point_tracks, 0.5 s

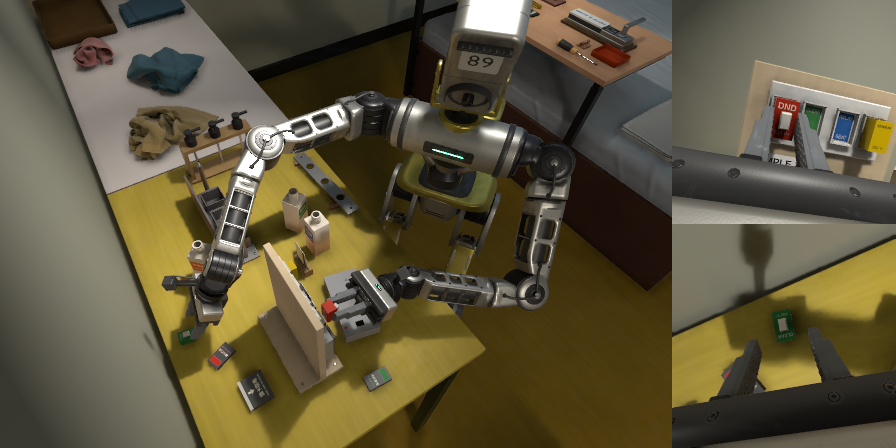R -331 230 1003, -46 68 57, -37 -73 58, 52. L -3 169 861, -80 18 -57, -53 -67 52, 23. Base. Camera 995, 0 -62 -79
0: (207.6, 291.6, 0.934)
1: (195.2, 335.6, 0.982)
2: (189.8, 309.0, 1.023)
10: (378.1, 291.7, 0.930)
11: (327.9, 299.7, 0.873)
12: (339.1, 316.3, 0.850)
base: (0.000, 0.000, 0.000)

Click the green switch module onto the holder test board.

0: (207.6, 291.5, 0.934)
1: (195.2, 335.6, 0.982)
2: (189.8, 309.0, 1.023)
10: (375.2, 294.2, 0.927)
11: (327.4, 306.7, 0.864)
12: (332.7, 314.6, 0.853)
